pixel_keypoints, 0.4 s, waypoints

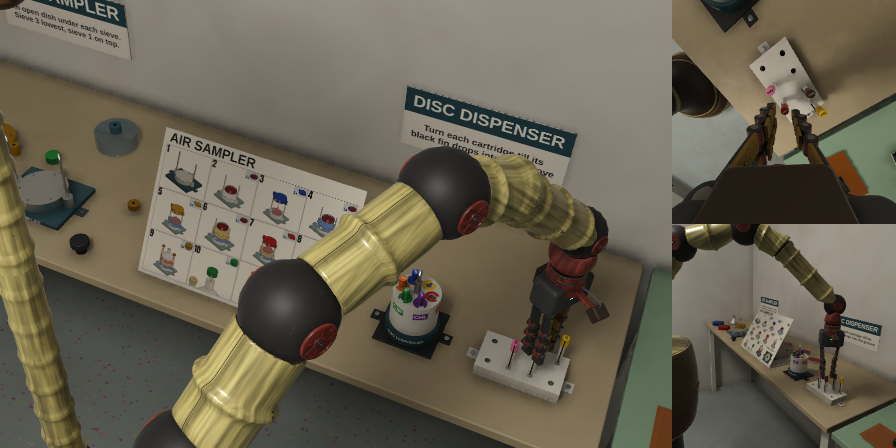R 361 212 1550, -5 72 69, 83 -36 44, 25. Base. Camera 2105, 5 -72 -69

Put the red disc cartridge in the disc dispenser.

R718616504696688507709678502
